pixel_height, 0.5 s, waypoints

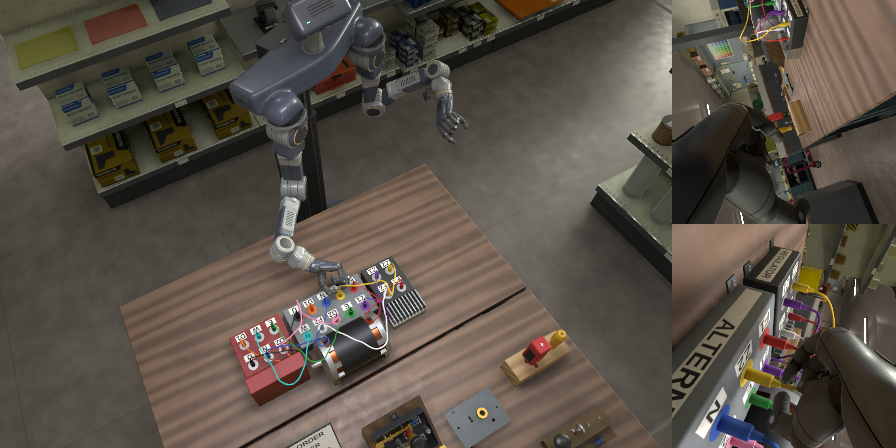R -65 1494 698, 40 50 -77, 89 0 46, 4, tips 18 33 105, 18 61 107, 7 43 70, -10 41 61, -21 40 55. L 363 1363 1242, 69 50 -52, 60 0 80, 46, tips 15 -6 122, 15 -89 124, 6 -44 75, -10 -41 66, -21 -39 59. Base. Camera 1587, -5 84 54, 100 5 0

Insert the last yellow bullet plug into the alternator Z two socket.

R337284116500500500511t499492501i499507501m500500505r500500504l500500503 L458133224500500500501t500500501i500500500m500500500r500500500l501500500 B500500500
